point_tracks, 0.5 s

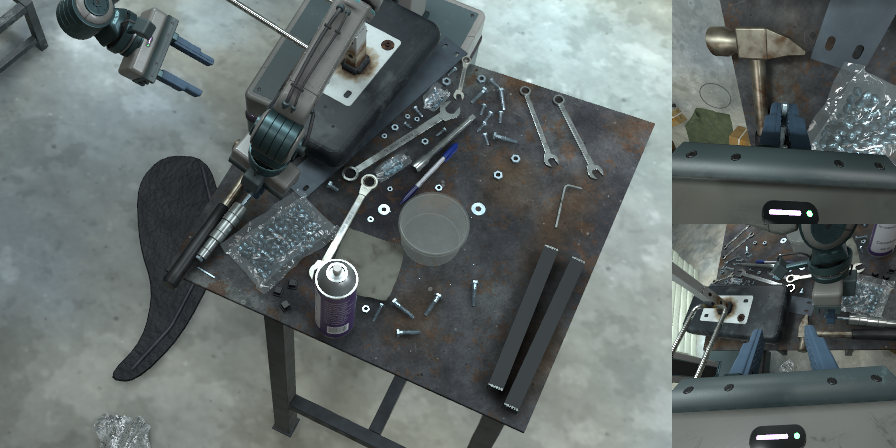R -221 -240 1736, 76 39 52, -32 92 -22, 45. L -140 -61 1863, -23 36 90, 80 60 -3, 6. Camera 1671, 2 -46 -89
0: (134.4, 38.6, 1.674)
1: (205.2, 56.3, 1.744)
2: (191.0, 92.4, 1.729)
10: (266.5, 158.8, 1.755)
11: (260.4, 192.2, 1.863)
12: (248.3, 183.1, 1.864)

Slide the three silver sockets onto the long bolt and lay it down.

0: (134.9, 39.0, 1.674)
1: (205.7, 56.8, 1.744)
2: (191.5, 92.8, 1.729)
10: (267.5, 159.3, 1.761)
11: (259.7, 191.9, 1.869)
12: (250.5, 185.0, 1.869)
